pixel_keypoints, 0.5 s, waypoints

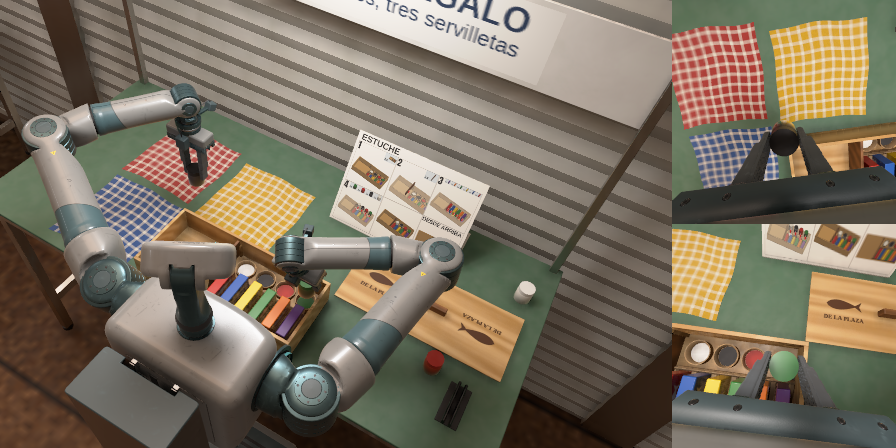R -75 158 1533, 11 35 93, 87 42 -26, 47. L -414 -155 1666, -8 64 76, 87 42 -26, 47. Base. Camera 1390, 8 -64 -77

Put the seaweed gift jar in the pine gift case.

R464581523462591520480605522 L355375500368426501352415499 B499500500
